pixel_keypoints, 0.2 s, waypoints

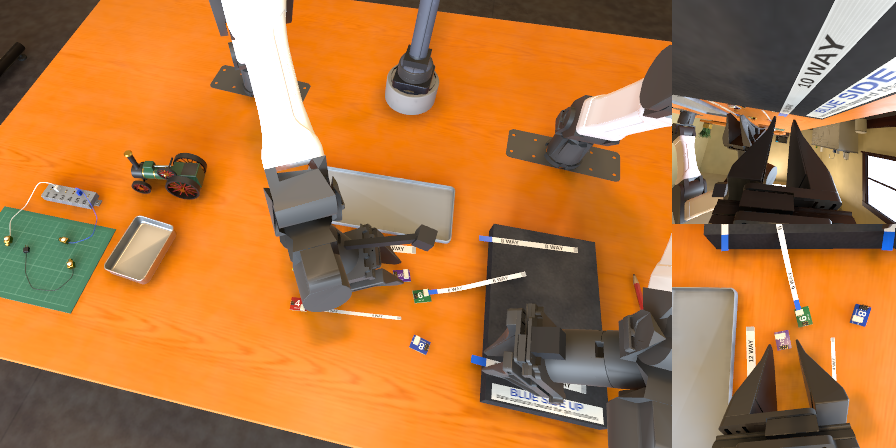R 91 71 638, 51 40 76, 3 87 -49, 31. L 207 183 559, -71 15 68, -27 84 -47, 21. Camera 620, -1 -49 -87

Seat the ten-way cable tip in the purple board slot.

R521529514557548512560595513 L751713517649725515652679514
